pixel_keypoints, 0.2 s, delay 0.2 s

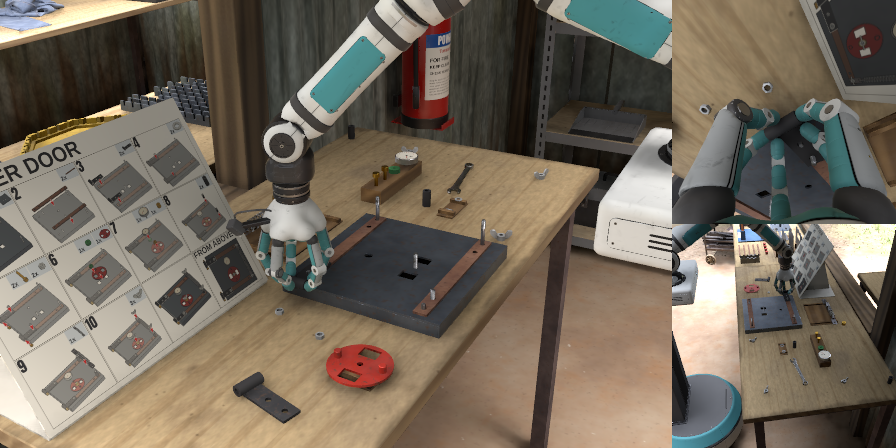R -66 91 1309, 3 90 44, 51 -40 77, 33, tips 0 -22 144, 30 -5 146, 23 15 144, -21 13 144, -28 -6 146. Base. Camera 704, -3 -90 -44

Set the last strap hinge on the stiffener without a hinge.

R454462488448579475469541502t500478503i514491500m505521502r494521502l486492501 B500500500
